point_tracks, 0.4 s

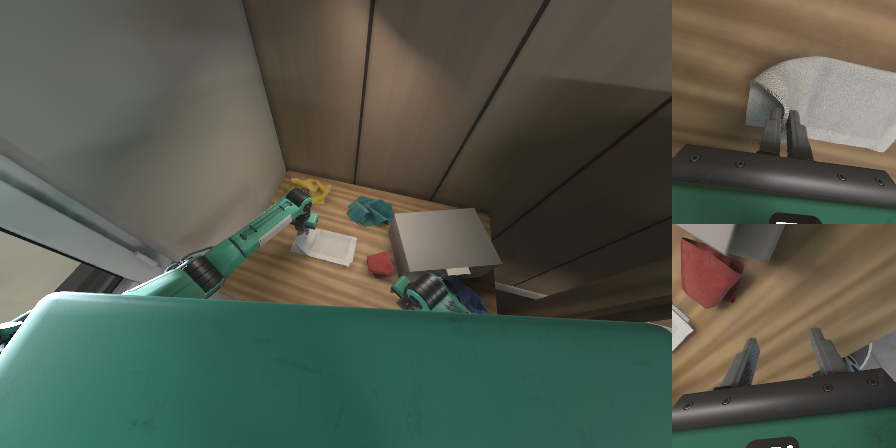R 218 246 743, -3 38 92, 70 67 -26, 59. L -129 30 938, -1 52 85, 97 22 -12, 8. Base. Head 3 58. Camera 1702, 0 -53 -85
0: (413.3, 293.9, 0.632)
1: (391.6, 288.2, 0.753)
2: (410.1, 306.3, 0.733)
10: (300.9, 214.4, 0.836)
11: (307.4, 231.0, 0.937)
12: (301.0, 229.5, 0.940)
base: (0.000, 0.000, 0.000)
head: (0.052, 1.011)

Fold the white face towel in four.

0: (413.3, 293.9, 0.632)
1: (391.5, 288.2, 0.753)
2: (410.0, 306.3, 0.733)
10: (313.9, 214.1, 0.812)
11: (316.7, 230.6, 0.914)
12: (310.4, 228.9, 0.915)
head: (0.054, 1.011)
